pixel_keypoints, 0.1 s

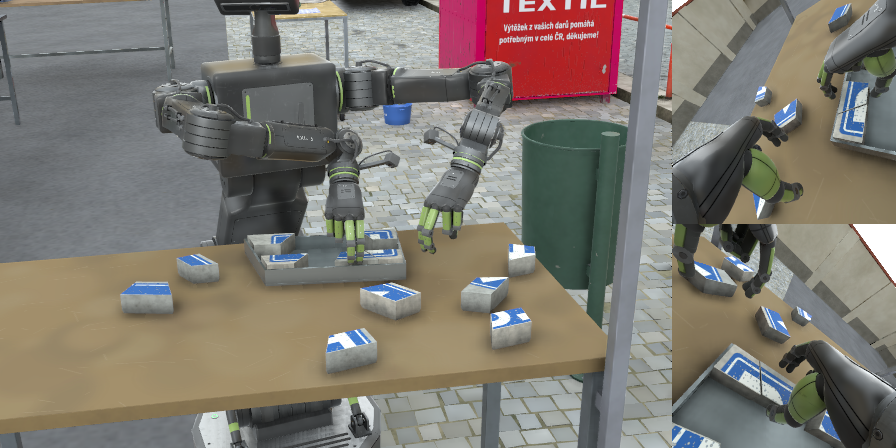R 36 56 1652, 2 97 25, 3 24 -97, 57, tips 15 10 124, 24 82 125, 7 83 126, -10 40 61, -22 40 55. L 201 29 1581, 3 93 37, 66 -30 69, 66, tips 15 -6 125, 24 -87 125, 6 -87 125, -10 -40 66, -21 -39 60. Base. Camera 705, -3 -93 -36

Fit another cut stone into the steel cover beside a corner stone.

R515439492516517494517534497t500501500i500501500m500500500r500500502l500500502 L604432500615512499591531501t500500500i500500500m500501500r500500500l500500500 B500500500
